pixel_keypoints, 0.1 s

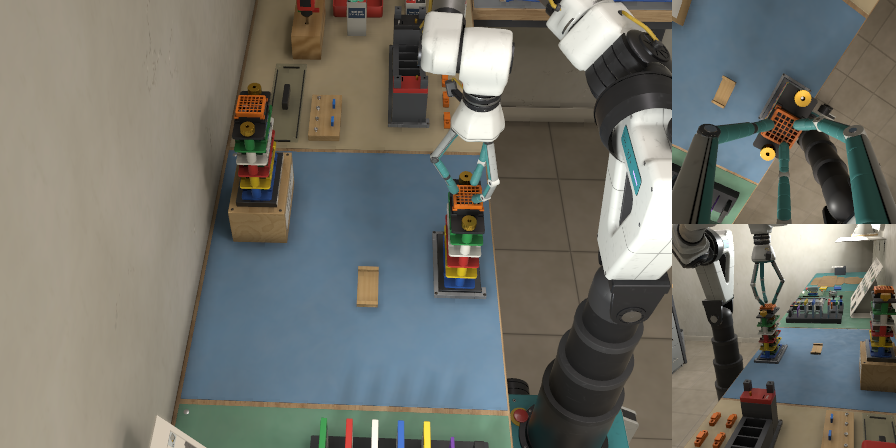R 233 -62 1451, 2 65 76, 100 2 -5, 31, tips 0 -23 199, 19 11 199, -19 11 199. Base. Camera 1283, -2 -65 -76

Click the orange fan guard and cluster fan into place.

R637374501619448501642448501t500506499i493496498m506496498 B500500500
